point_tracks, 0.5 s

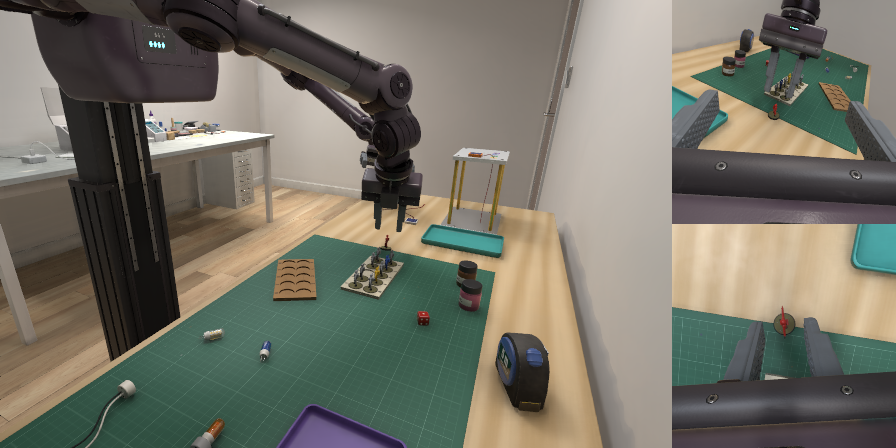R 111 0 771, 4 74 67, 97 12 -19, 33. L 132 -144 930, -6 41 -91, -98 -18 -2, 110. Camera 326, 2 -94 -35
0: (391.6, 175.6, 0.691)
1: (375.2, 221.3, 0.777)
2: (400.6, 224.4, 0.766)
10: (384.1, 155.0, 1.039)
11: (361.9, 161.7, 0.929)
12: (412.2, 171.0, 0.931)

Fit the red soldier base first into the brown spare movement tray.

0: (390.6, 191.4, 0.707)
1: (376.8, 235.0, 0.790)
2: (396.6, 237.7, 0.782)
10: (384.1, 155.0, 1.040)
11: (361.9, 161.8, 0.929)
12: (412.1, 171.0, 0.931)
